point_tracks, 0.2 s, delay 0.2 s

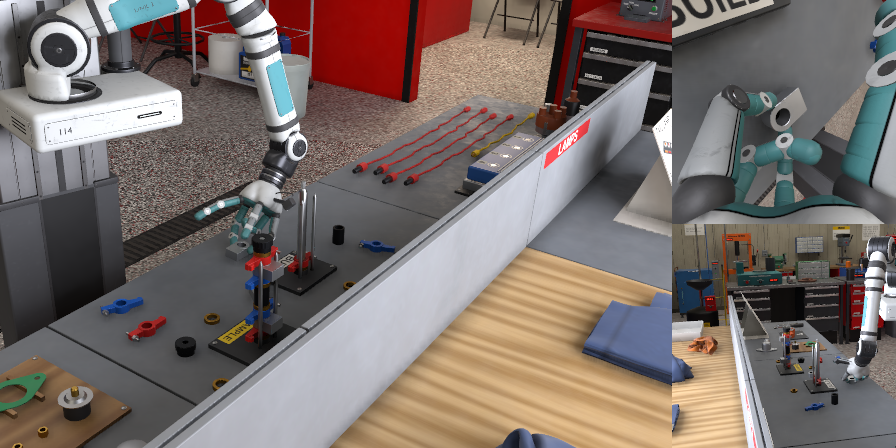R -215 44 1744, -42 90 -15, -90 -38 21, 91, tips 0 -26 147, 108 -35 132, 67 92 131, -10 17 147, 20 7 93. Camera 1670, 5 -89 -44
0: (263.0, 195.1, 1.762)
1: (261.6, 252.0, 1.732)
2: (218.8, 232.9, 1.756)
3: (0.000, -0.026, 0.147)
4: (0.108, -0.035, 0.132)
5: (0.067, 0.092, 0.131)
6: (-0.010, 0.017, 0.147)
7: (0.020, 0.007, 0.093)

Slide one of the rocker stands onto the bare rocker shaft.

0: (261.2, 182.0, 1.748)
1: (260.2, 238.0, 1.722)
2: (221.3, 223.1, 1.735)
3: (0.000, -0.017, 0.142)
5: (0.067, 0.092, 0.132)
6: (-0.007, 0.006, 0.141)
